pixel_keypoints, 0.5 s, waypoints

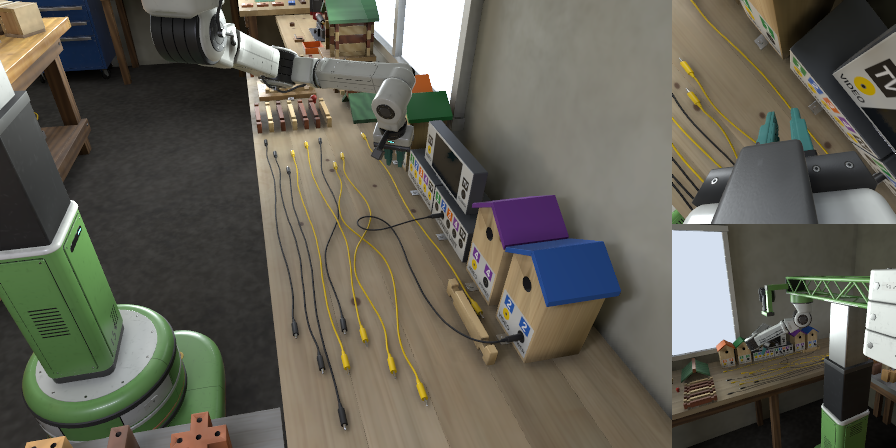R 161 -174 1264, 15 49 86, 94 19 -27, 21. Base. Camera 712, 0 -80 -60

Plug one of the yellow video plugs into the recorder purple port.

R541315629530357616544356625 B500500500
